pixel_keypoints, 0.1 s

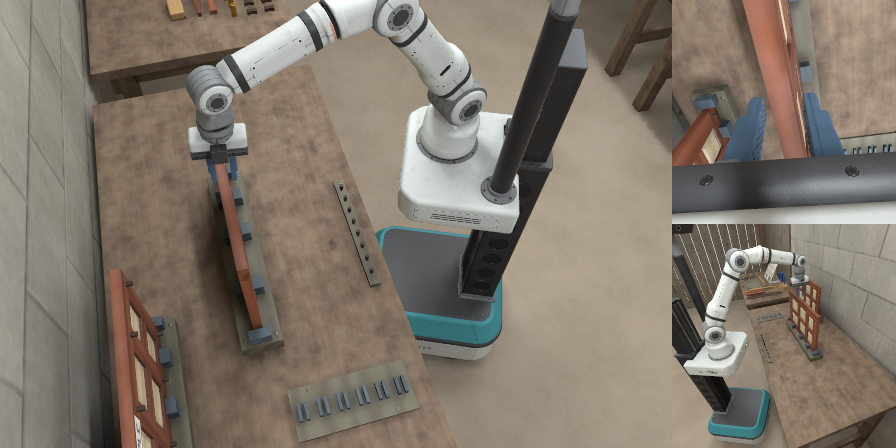R -235 -104 1237, -3 61 79, 99 -11 13, 30. Base. Camera 1334, 0 -57 -82

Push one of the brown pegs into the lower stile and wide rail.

R398377505395439506416439500
